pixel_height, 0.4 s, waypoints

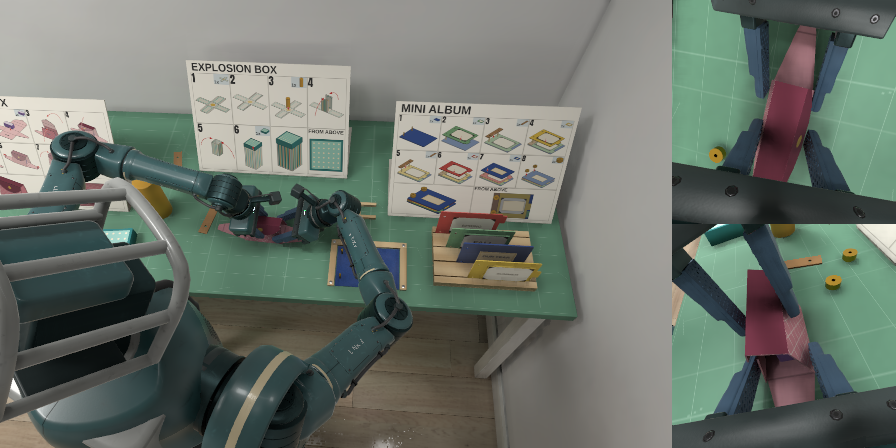R -171 1025 619, -79 61 9, 12 0 99, 53. L -216 997 614, 19 96 20, -11 23 -97, 46. Base. Camera 1056, -2 85 52, 100 3 0

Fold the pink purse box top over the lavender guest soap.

R279228031500500500499 L260225054499499500494 B500500500
